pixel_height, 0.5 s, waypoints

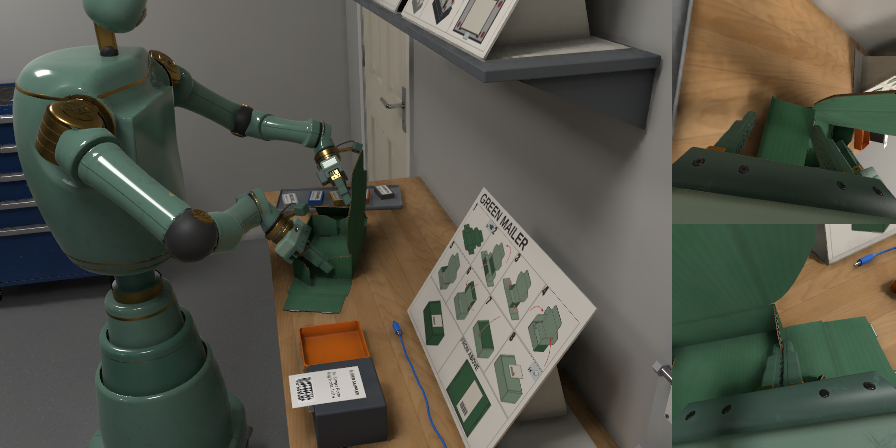R -57 698 1218, 73 67 -10, -13 -1 -99, 2. L 2 664 1479, 38 73 -56, -11 -57 -82, 77. Base. Camera 735, -2 44 90, 100 5 0

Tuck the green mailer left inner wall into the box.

R326266034499500502498 L347212067494495495462 B500500500
